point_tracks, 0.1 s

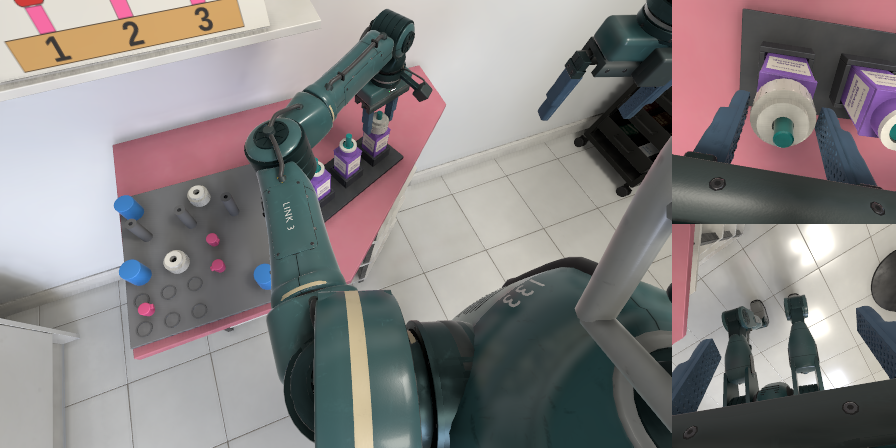R 358 -163 469, -1 44 90, 100 -3 3, 110. L 95 -234 754, 0 43 90, -79 56 -27, 54. Base. Camera 705, 1 -44 -90
0: (664.8, 25.3, 0.361)
1: (542.9, 108.7, 0.467)
2: (632.9, 106.8, 0.471)
10: (384.1, 76.4, 0.646)
11: (364.5, 128.1, 0.744)
12: (389.1, 112.7, 0.764)
base: (0.000, 0.000, 0.000)

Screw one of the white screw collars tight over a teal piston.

0: (664.8, 25.3, 0.361)
1: (542.9, 108.7, 0.468)
2: (632.8, 106.8, 0.471)
10: (383.9, 76.5, 0.646)
11: (370.2, 131.7, 0.740)
12: (383.6, 109.5, 0.768)
